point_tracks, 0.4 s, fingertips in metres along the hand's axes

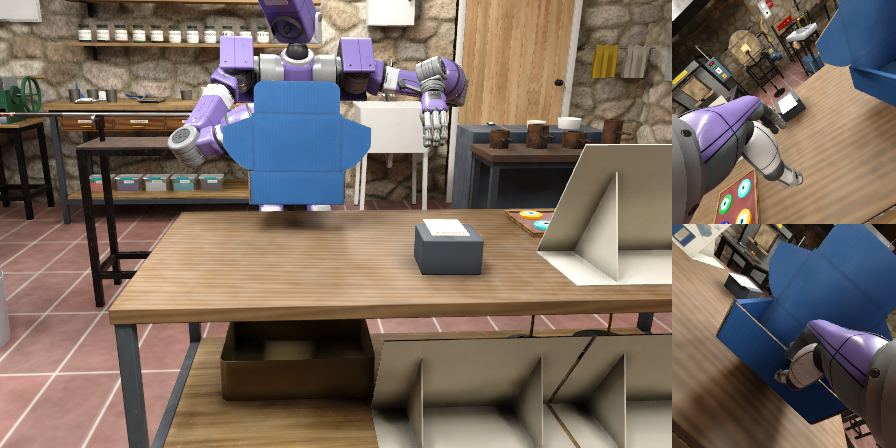R -106 -126 1444, 1 100 -2, 28 -2 -96, 0, tips 16 39 124, 20 52 126, 4 50 124, -12 47 122. L 241 -212 1439, -1 99 12, 3 -12 99, 75, tips 15 -2 124, 21 -92 125, 4 -92 125, -12 -93 121. Base. Camera 416, 1 -96 -29
0: (293.8, 128.9, 1.446)
1: (293.4, 175.2, 1.453)
2: (295.0, 174.4, 1.434)
3 thumb: (0.016, 0.039, 0.124)
4 index: (0.020, 0.052, 0.126)
5 middle: (0.004, 0.050, 0.124)
6 ring: (-0.012, 0.047, 0.122)
10: (429.1, 94.2, 1.424)
11: (425.3, 141.7, 1.486)
12: (430.2, 140.8, 1.392)
13 thumb: (0.015, -0.002, 0.124)
14 index: (0.021, -0.092, 0.125)
15 middle: (0.004, -0.092, 0.125)
16 ring: (-0.012, -0.093, 0.121)
base: (0.000, 0.000, 0.000)

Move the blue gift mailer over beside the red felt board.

0: (293.8, 128.9, 1.446)
1: (293.4, 175.1, 1.453)
2: (295.0, 174.3, 1.434)
3 thumb: (0.018, 0.063, 0.113)
4 index: (0.019, 0.034, 0.117)
5 middle: (0.004, 0.045, 0.121)
6 ring: (-0.011, 0.043, 0.120)
10: (429.2, 94.3, 1.425)
11: (425.3, 141.8, 1.486)
12: (430.2, 140.9, 1.392)
14 index: (0.021, -0.091, 0.125)
16 ring: (-0.012, -0.094, 0.121)
base: (0.001, 0.009, -0.002)
